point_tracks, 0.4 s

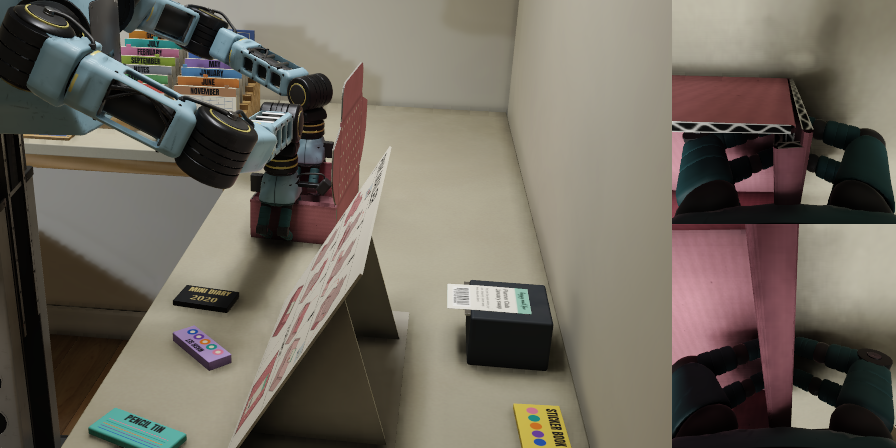R -100 30 1625, -3 92 39, -19 38 -91, 15, tips 19 -18 109, 19 13 109, -19 13 109, -19 -18 109. L -56 -52 1835, -3 92 38, 18 -37 91, 3, tips 19 11 108, 19 -9 107, -19 -9 106, -19 10 108. Base. Camera 655, 3 -92 -39
0: (279.7, 176.8, 1.578)
1: (281.7, 235.9, 1.641)
2: (276.8, 243.6, 1.609)
3: (0.019, -0.018, 0.109)
4: (0.019, 0.013, 0.109)
5: (-0.019, 0.013, 0.109)
6: (-0.019, -0.018, 0.109)
10: (308.2, 140.8, 1.790)
11: (308.6, 195.6, 1.846)
12: (306.2, 199.5, 1.825)
13: (0.019, 0.011, 0.108)
14: (0.019, -0.009, 0.107)
15: (-0.019, -0.009, 0.106)
16: (-0.019, 0.010, 0.108)
base: (0.000, 0.000, 0.000)

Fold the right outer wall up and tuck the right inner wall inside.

0: (279.8, 175.7, 1.578)
1: (282.2, 234.1, 1.644)
2: (276.3, 243.4, 1.605)
3: (0.019, -0.019, 0.109)
4: (0.019, 0.020, 0.109)
5: (-0.019, 0.020, 0.110)
6: (-0.019, -0.021, 0.109)
10: (308.2, 141.3, 1.790)
11: (308.3, 196.3, 1.845)
12: (306.3, 199.7, 1.827)
13: (0.019, 0.003, 0.102)
14: (0.019, 0.004, 0.094)
15: (-0.019, 0.002, 0.096)
16: (-0.019, -0.003, 0.098)
